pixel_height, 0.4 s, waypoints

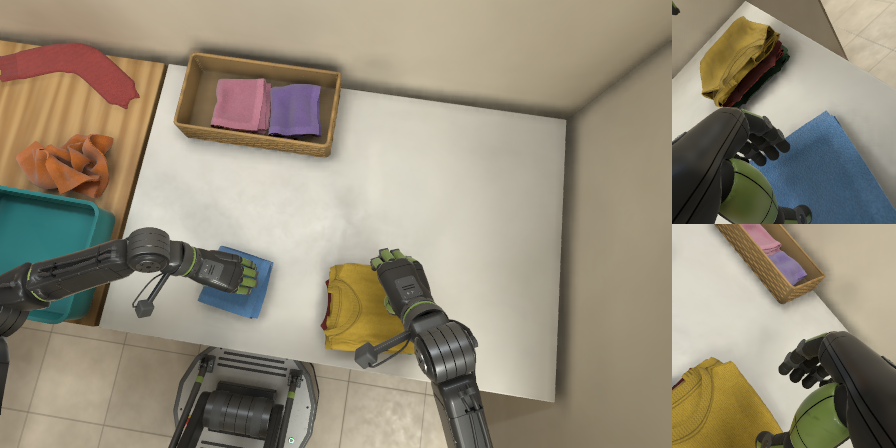R 89 710 17, -7 100 -3, -26 1 97, 60, tips 15 9 124, 21 84 125, 4 85 125, -12 85 122, -28 87 110. L -234 840 30, 1 100 -1, -95 1 30, 56, tips 15 -11 124, 21 -82 125, 4 -82 125, -12 -83 122, -27 -85 109. Base. Camera 897, 0 98 19, 100 0 0

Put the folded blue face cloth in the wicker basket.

R383284187500500500499t500500500i500500500m500500500r500499499l500500500 L235281030500500499499t500500500i500500500m500500500r500500500l500500500 B500500500
